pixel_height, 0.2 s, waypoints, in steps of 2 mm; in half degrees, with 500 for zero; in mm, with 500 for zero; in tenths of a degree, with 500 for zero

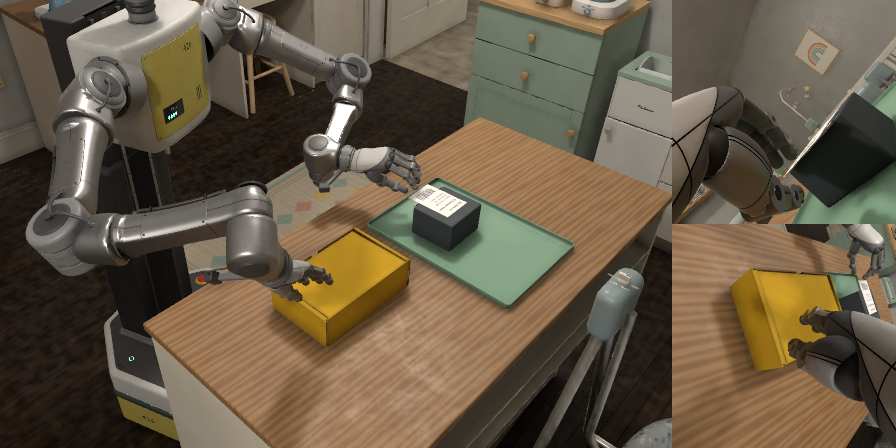R -70 840 797, 24 94 -24, 23 18 96, 42, tips 29 99 107, 29 152 108, 5 162 114, -18 150 112. L 166 900 1296, 79 61 -7, -54 74 40, 26, tips 15 -30 134, 25 -71 136, 7 -72 135, -11 -72 131. Base. Camera 1822, -1 62 79, 100 1 0

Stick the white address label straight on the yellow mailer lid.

R299320491500500500499t502506494i500504496m500504497r499506494 L407185461499500501499t500500500i500500500m500500500r500501500 B500500500
